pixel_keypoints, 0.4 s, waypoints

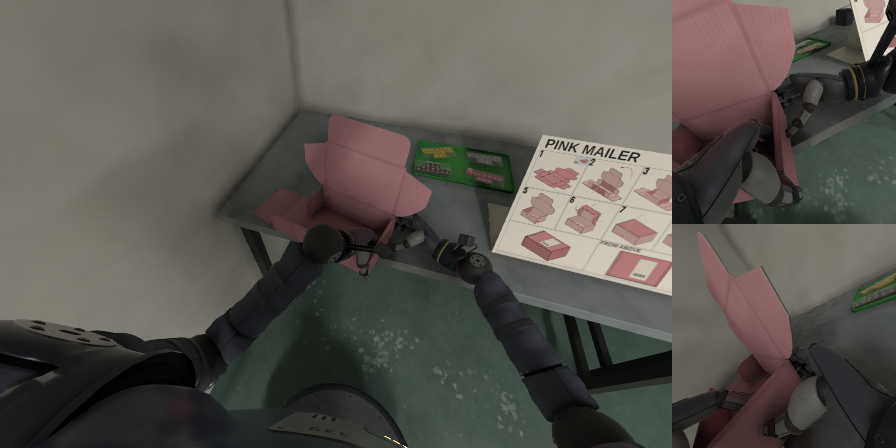R 131 15 674, -96 6 28, 10 -85 52, 83, tips 13 -4 124, 21 94 125, 4 93 125, -12 89 121, -28 90 109. L 86 93 644, 31 68 67, -35 73 -58, 66, tips 15 -7 125, 17 -89 125, 4 -86 125, -13 -83 122, -28 -85 109. Base. Head 16 51. Camera 585, 0 -63 -78

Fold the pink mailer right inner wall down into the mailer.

R595504501546529508546487496t503504501i500499500m500500500r500500500l500500500 L524508504531576504540539498t501500500i504503500m500501500r500501500l500501500 B500500500 E500500
